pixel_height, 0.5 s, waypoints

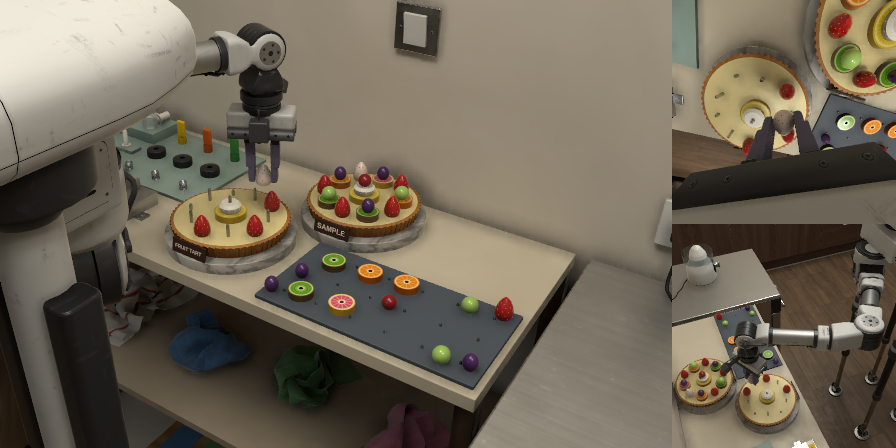R -109 602 1174, 0 100 -1, 100 0 -6, 27. Base. Camera 729, 1 51 86, 100 -3 0

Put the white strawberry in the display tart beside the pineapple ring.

R231162113501500500487 B500500500
